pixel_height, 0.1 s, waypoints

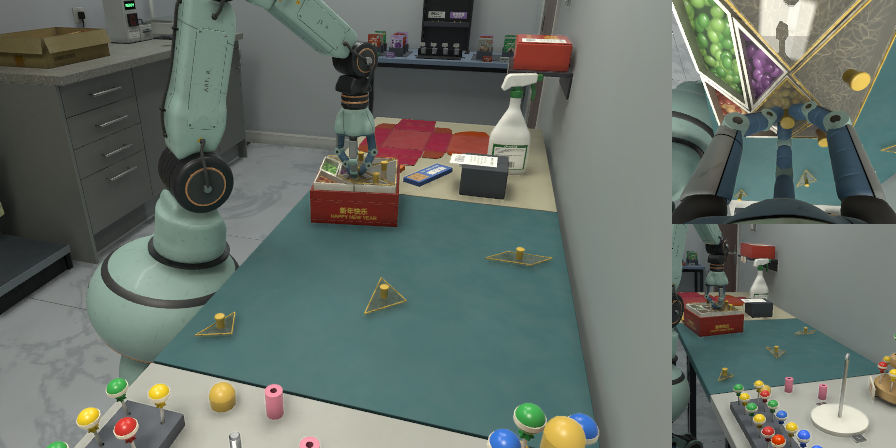R 43 422 1141, 1 100 0, 80 -1 -59, 7, tips 0 -8 146, 13 7 145, -10 6 146. Base. Camera 537, 0 44 90, 100 0 0

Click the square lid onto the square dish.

R354170113500499501493t500503498i495498498m504498498 B500500500
